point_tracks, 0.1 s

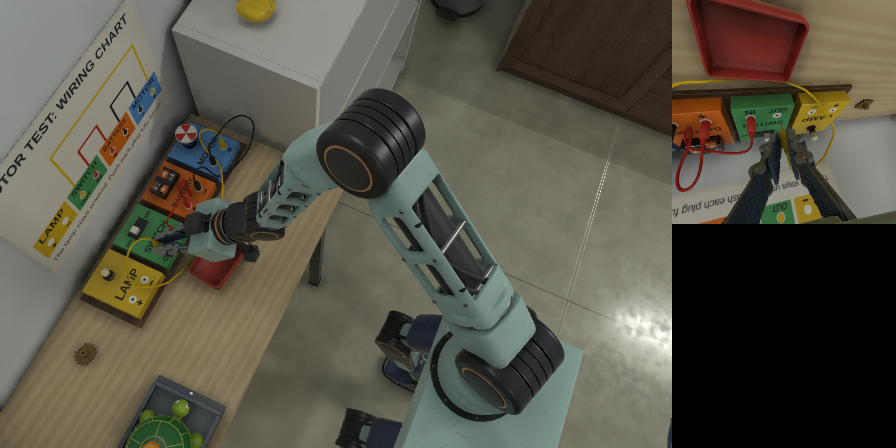R -329 39 1087, -77 18 61, -8 92 -37, 12. Base. Camera 1140, 5 -36 -93
0: (203.0, 232.5, 1.013)
1: (165.6, 235.5, 1.093)
2: (162.4, 250.9, 1.081)
base: (0.000, 0.000, 0.000)

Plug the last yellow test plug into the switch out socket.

0: (202.7, 232.9, 1.025)
1: (163.1, 237.2, 1.099)
2: (161.2, 247.0, 1.092)
